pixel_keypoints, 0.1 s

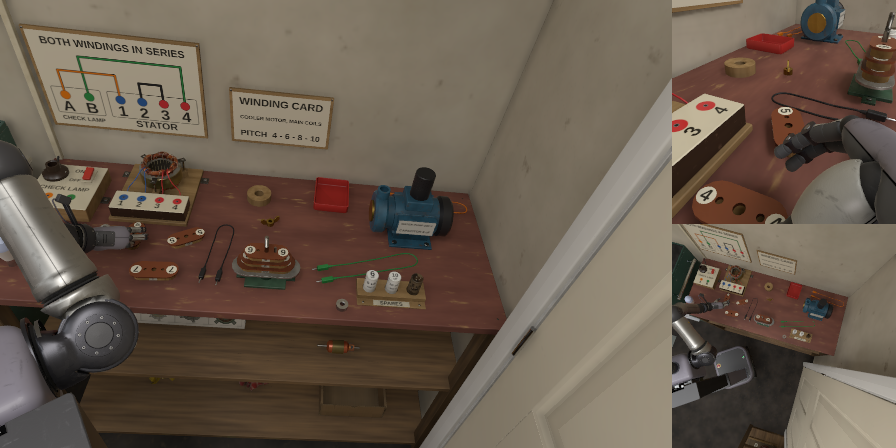R -505 20 1118, -10 -3 99, 99 6 10, 59, tips 12 4 104, 20 75 105, 5 75 105, -8 34 55. Base. Camera 921, 12 -70 -71

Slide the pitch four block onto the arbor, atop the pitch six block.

R273513503277509503308511503t500503500i500498500m500498500r500500500
